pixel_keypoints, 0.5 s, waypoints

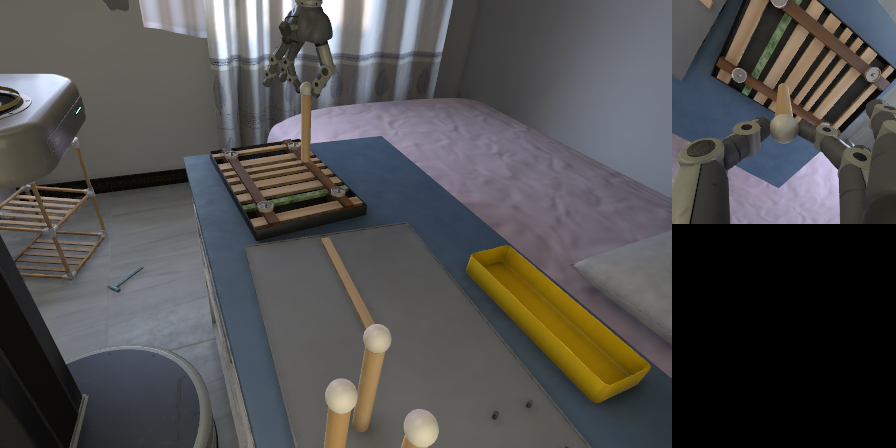R -71 -337 988, -7 81 58, -84 -35 40, 27, tips 0 -26 176, 30 98 175, 0 24 178, -30 98 175. Base. Camera 1366, 7 -82 -57

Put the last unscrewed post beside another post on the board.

R486246353486339360480330368t500511496i500500500m500483494r500500500 B500500500
